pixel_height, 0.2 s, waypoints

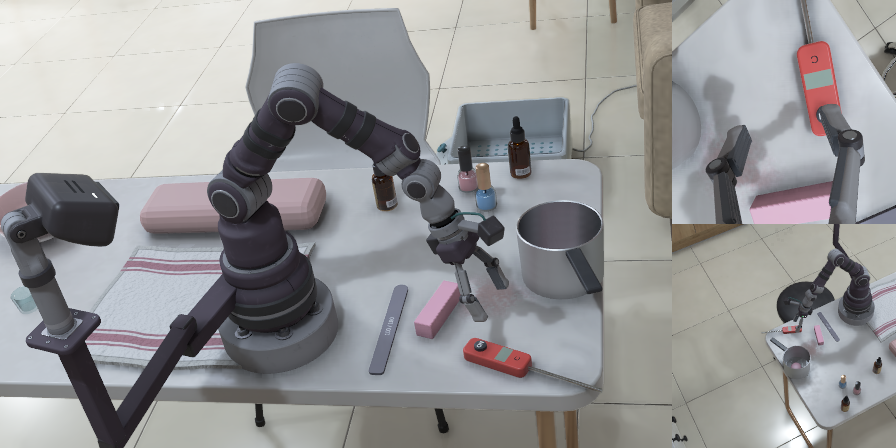R 48 823 994, 33 93 -13, -55 7 -83, 53. Camera 908, -11 56 82, 98 19 0

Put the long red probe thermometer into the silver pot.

R475321065500504501500
